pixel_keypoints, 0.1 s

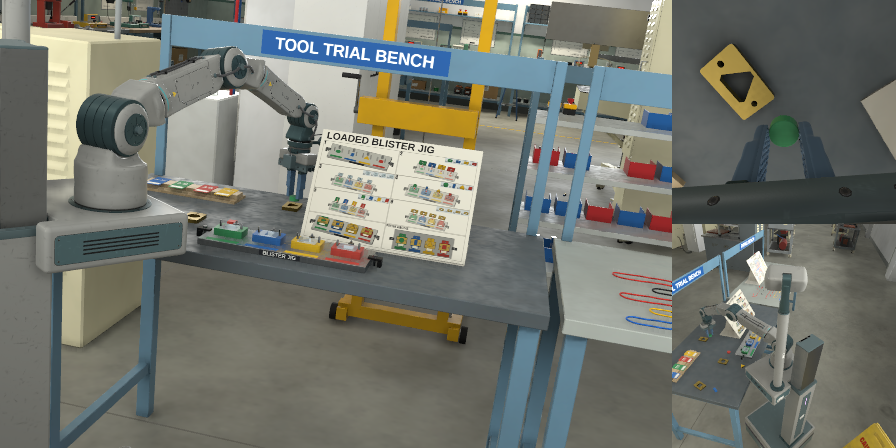R -116 -86 2248, -11 96 27, 73 26 -64, 27. Base. Camera 1423, 11 -96 -26

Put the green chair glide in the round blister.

R462391500454451499463456502 B482500500
